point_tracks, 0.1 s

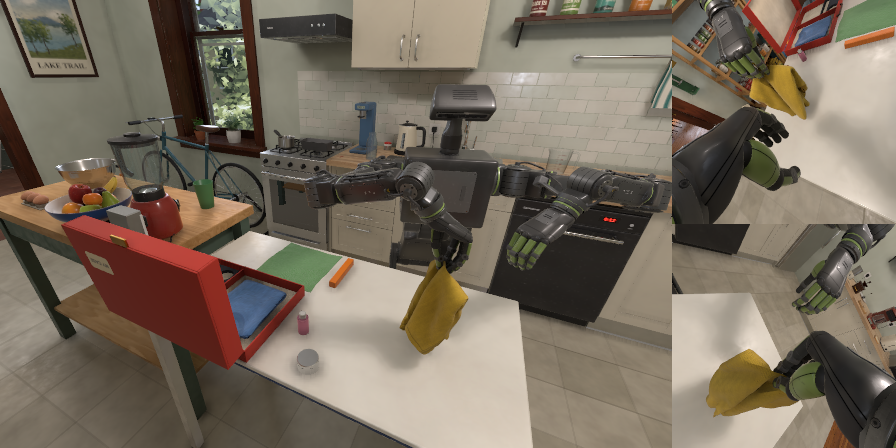R 257 94 710, -5 95 32, 99 1 11, 0, tips 15 37 125, 22 51 126, 5 50 126, -13 47 122, -28 49 109. L 476 87 761, -1 89 45, 95 -13 28, 46, tips 15 -16 124, 21 -77 125, 4 -78 125, -13 -78 122, -28 -80 109. Base. Camera 1469, 1 -89 -45
0: (452.4, 214.0, 0.672)
1: (439.8, 262.6, 0.709)
2: (447.8, 262.6, 0.711)
3: (0.015, 0.037, 0.125)
4: (0.022, 0.051, 0.126)
5: (0.005, 0.050, 0.126)
6: (-0.013, 0.047, 0.122)
7: (-0.028, 0.049, 0.109)
10: (537.5, 214.6, 0.707)
11: (532.6, 255.4, 0.770)
12: (512.4, 259.7, 0.752)
13: (0.015, -0.016, 0.124)
14: (0.021, -0.077, 0.125)
15: (0.004, -0.078, 0.125)
16: (-0.013, -0.078, 0.122)
17: (-0.028, -0.080, 0.109)
base: (0.000, 0.000, 0.000)

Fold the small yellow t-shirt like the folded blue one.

0: (451.7, 214.7, 0.664)
1: (438.9, 263.5, 0.702)
2: (447.5, 264.0, 0.702)
3: (0.021, 0.084, 0.096)
4: (0.018, 0.023, 0.111)
5: (0.005, 0.035, 0.118)
10: (537.5, 214.5, 0.707)
11: (532.5, 255.4, 0.770)
12: (512.4, 259.6, 0.752)
14: (0.021, -0.078, 0.125)
15: (0.004, -0.079, 0.125)
16: (-0.012, -0.078, 0.122)
